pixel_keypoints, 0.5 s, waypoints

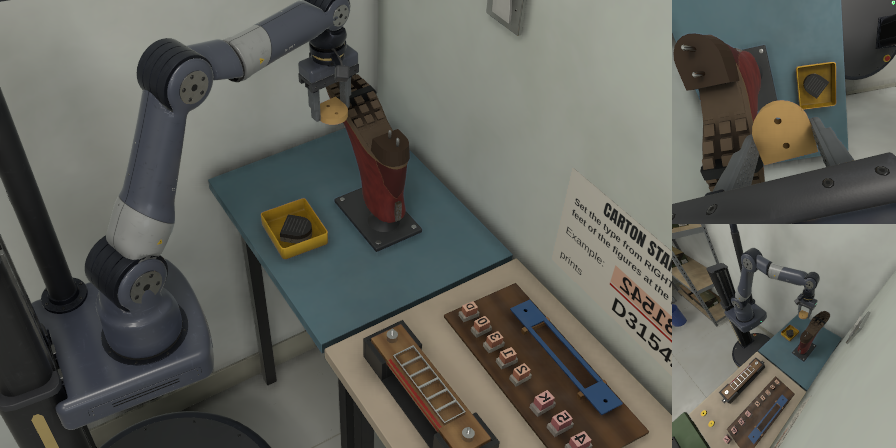R -11 -232 1672, 3 71 71, -82 43 -39, 59. Base. Camera 1342, -3 -71 -71

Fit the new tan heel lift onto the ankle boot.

R550265486564331485534349489 B500501500
